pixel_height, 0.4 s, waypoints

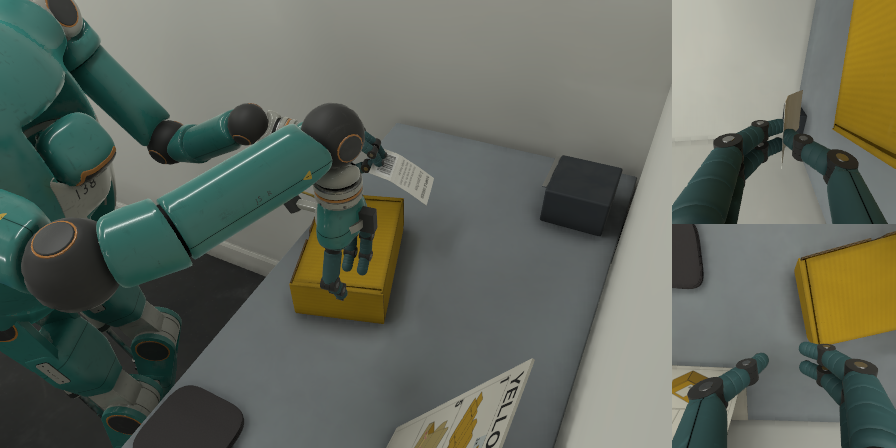R -33 596 552, 0 100 1, 40 -1 92, 33, tips 0 -26 146, 12 24 146, -12 24 146. L 19 594 818, 94 22 -27, -21 98 6, 0, tips 0 6 144, 12 -6 146, -12 -6 146. Base. Camera 759, -6 67 74, 100 8 0

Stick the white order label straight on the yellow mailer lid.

R347276163500500500501t500500500i500500500m500500500 L342190165499495497500t500478486i500518490m500519489 B500500500
